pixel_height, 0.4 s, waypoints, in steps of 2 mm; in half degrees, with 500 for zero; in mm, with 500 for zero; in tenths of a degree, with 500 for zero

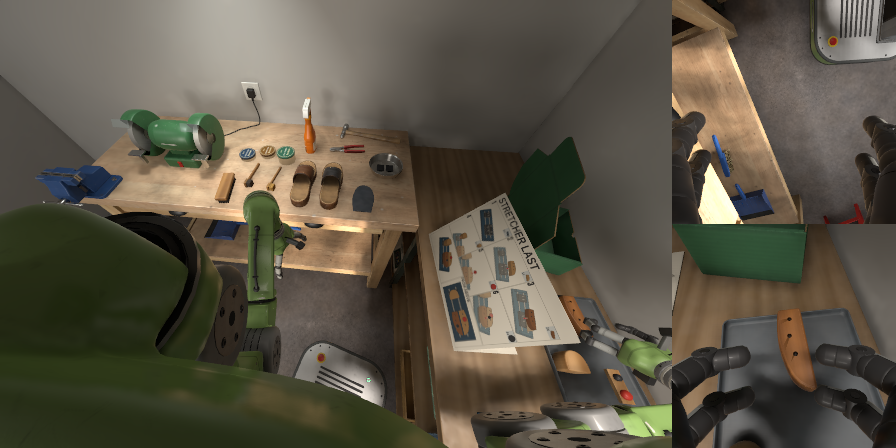R 742 684 115, 15 69 70, 98 0 -20, 47, tips 18 -32 131, 18 31 131, -18 32 130, -18 -32 131. L -160 671 336, 7 100 2, -45 5 -89, 126, tips 18 74 147, 18 -74 147, -18 -74 147, -18 74 147. Base. Camera 1592, 0 83 56, 100 0 0

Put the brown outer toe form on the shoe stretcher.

R586305441500500500501t500500500i500500500m500500500r500500500 L287253460 B500500500
